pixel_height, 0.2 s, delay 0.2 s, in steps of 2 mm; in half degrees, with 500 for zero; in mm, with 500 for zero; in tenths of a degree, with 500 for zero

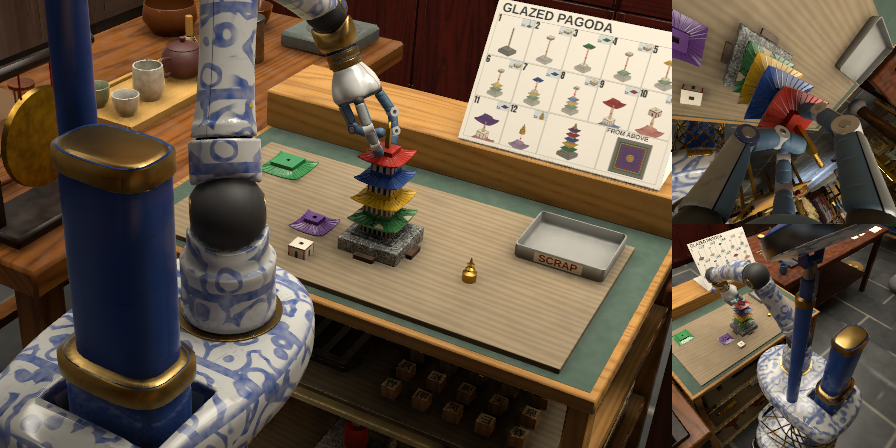R 105 765 1616, 40 89 -23, 77 -46 -44, 31, tips 0 16 121, 25 13 150, -24 13 150. Base. Camera 1777, 2 50 87, 100 -4 0

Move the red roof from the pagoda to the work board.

R378139511500500501483t500500501i491495498m510496498 B500500500
